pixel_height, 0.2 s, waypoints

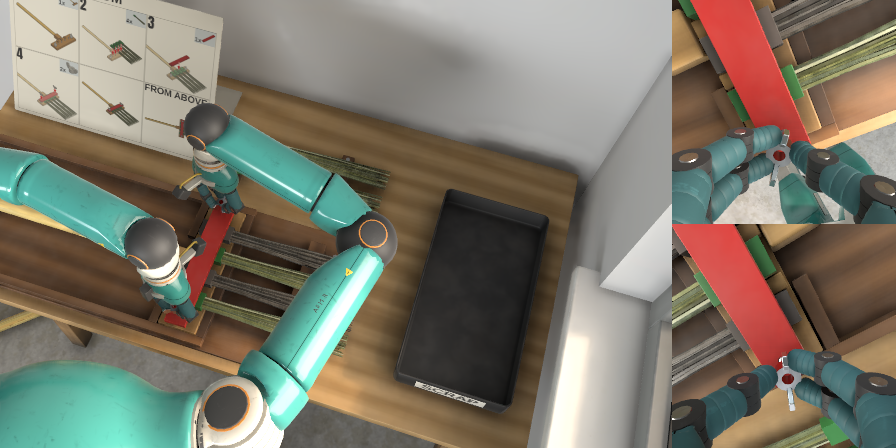R -163 1191 670, -1 100 0, -73 -1 69, 8, tips 0 -13 145, 12 10 146, -12 15 146. L -224 1191 470, 0 100 0, 73 0 -69, 7, tips 0 12 145, 12 -10 146, -12 -14 147. Base. Camera 1269, 3 88 47, 100 -4 0

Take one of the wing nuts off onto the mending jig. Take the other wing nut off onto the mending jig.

R207197087500485500492t500507497i500494498m500494498 L162297087500485500493t500488495i500506497m500513495 B500500500
